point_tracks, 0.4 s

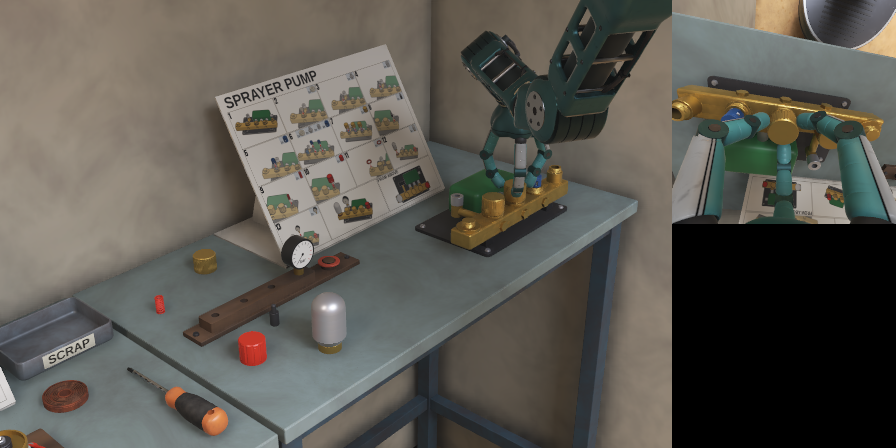R 309 -71 1548, 3 90 43, -90 21 -37, 38, tips 0 -28 152, 22 13 152, -24 14 152. Base. Camera 707, -3 -90 -44
0: (518.2, 115.6, 1.496)
1: (527.9, 178.9, 1.558)
2: (500.2, 185.2, 1.537)
3: (0.000, -0.028, 0.152)
4: (0.022, 0.013, 0.152)
5: (-0.024, 0.014, 0.152)
base: (0.000, 0.000, 0.000)

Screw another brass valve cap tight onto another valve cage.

0: (518.6, 116.0, 1.495)
1: (516.1, 176.1, 1.571)
2: (512.8, 188.4, 1.524)
3: (0.000, -0.027, 0.152)
4: (0.021, 0.012, 0.152)
5: (-0.022, 0.013, 0.152)
base: (0.000, 0.000, 0.001)
